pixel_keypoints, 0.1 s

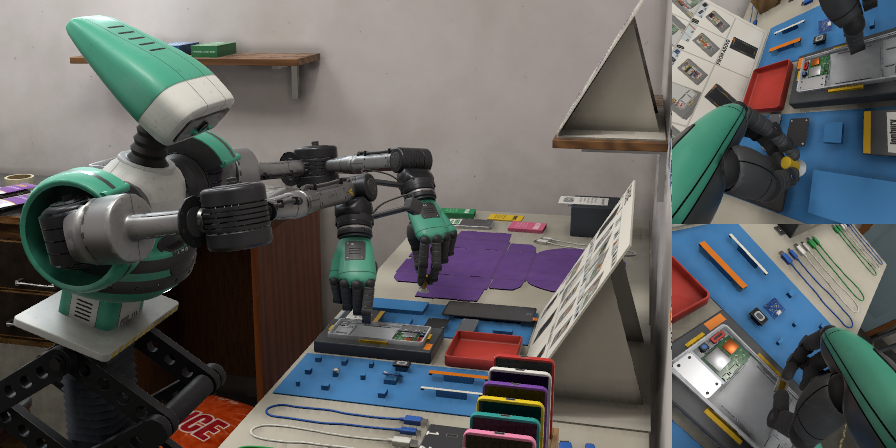R 51 160 1611, 6 94 33, -6 33 -94, 5, tips 18 33 106, 19 60 108, 6 45 64, -10 42 57, -22 41 52. L 161 95 1756, 1 97 25, -30 -24 92, 5, tips 15 -36 125, 25 -55 126, 7 -56 125, -10 -42 57, -22 -41 51. Base. Camera 614, -2 -97 -25

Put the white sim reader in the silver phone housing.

R516536518520629517518636520t500504498i500497498m500500500r500500500l501500501 L587481500585574499588578501t501491497i498506498m500505498r500500500l500500500 B500500500
